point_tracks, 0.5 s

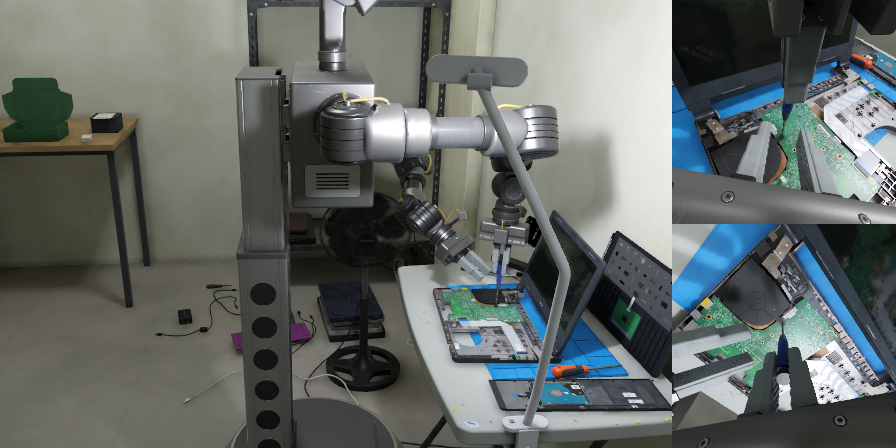R 411 111 1609, -4 96 29, 90 16 -41, 11. L 375 126 1648, 67 67 -31, -65 34 -68, 27. Base. Camera 803, 1 -93 -36
0: (504.4, 221.5, 1.574)
1: (492.8, 266.1, 1.615)
2: (505.2, 268.4, 1.603)
10: (447.1, 240.1, 1.685)
11: (476.6, 275.5, 1.632)
12: (485.6, 268.3, 1.664)
base: (0.000, 0.000, 0.000)

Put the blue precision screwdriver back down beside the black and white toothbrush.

0: (505.0, 223.7, 1.575)
1: (495.2, 268.4, 1.615)
2: (503.0, 270.3, 1.605)
10: (447.8, 242.4, 1.685)
11: (481.0, 272.5, 1.620)
12: (489.2, 266.4, 1.655)
